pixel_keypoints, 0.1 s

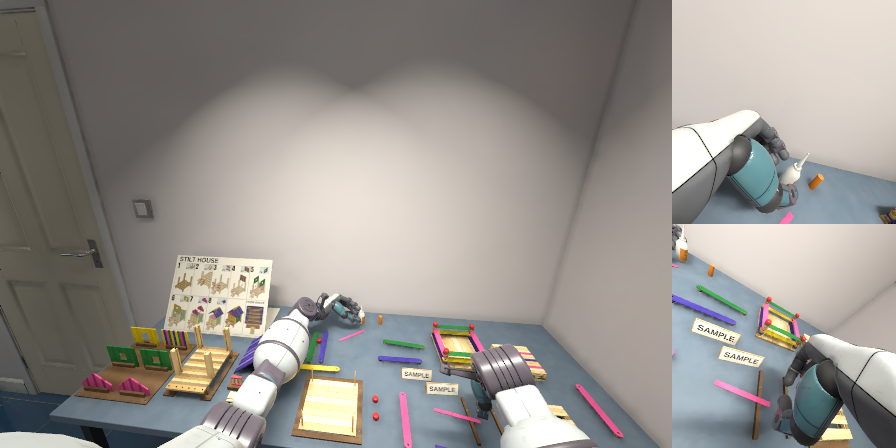R 375 462 652, 10 96 27, 48 -28 83, 6, tips 24 39 133, 27 77 135, 9 54 93. L 82 370 1048, 87 48 14, -1 30 -95, 42, tips 22 -26 153, 30 -88 155, 6 -89 154. Base. Camera 713, 0 -96 -30

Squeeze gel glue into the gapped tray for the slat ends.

R646709500644770505644761495t500500500i500500500m500500500 L497616502522640508521629497t500500500i500500500m500500500 B500500500
